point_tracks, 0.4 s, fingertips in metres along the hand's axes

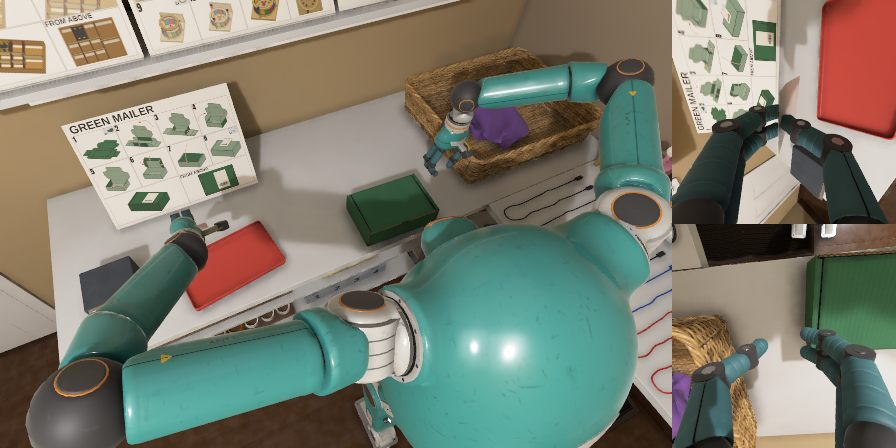R 296 -162 1088, -2 56 83, -92 31 -23, 35, tips 0 -27 146, 12 26 147, -12 26 147. L -329 14 867, -33 -16 93, 28 92 26, 0, tips 0 3 143, 12 -8 146, -12 -8 146. Base. Camera 936, 2 -56 -83
0: (452.3, 133.0, 0.988)
1: (449.1, 162.4, 1.094)
2: (432.2, 167.9, 1.081)
3 thumb: (0.000, -0.027, 0.146)
4 index: (0.012, 0.026, 0.147)
5 middle: (-0.012, 0.026, 0.147)
10: (186.4, 239.6, 0.756)
11: (189.4, 233.1, 0.870)
12: (186.0, 224.9, 0.865)
13 thumb: (0.000, 0.003, 0.143)
14 index: (0.012, -0.008, 0.146)
15 middle: (-0.012, -0.008, 0.146)
base: (0.000, 0.000, 0.000)

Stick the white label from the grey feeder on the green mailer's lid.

0: (452.3, 133.0, 0.988)
1: (449.1, 162.5, 1.094)
2: (432.3, 167.9, 1.081)
4 index: (0.012, 0.025, 0.147)
5 middle: (-0.012, 0.025, 0.147)
10: (231.8, 217.1, 0.783)
11: (229.3, 214.5, 0.898)
12: (226.2, 206.4, 0.893)
13 thumb: (0.000, -0.009, 0.137)
14 index: (0.012, 0.007, 0.138)
15 middle: (-0.012, 0.007, 0.138)
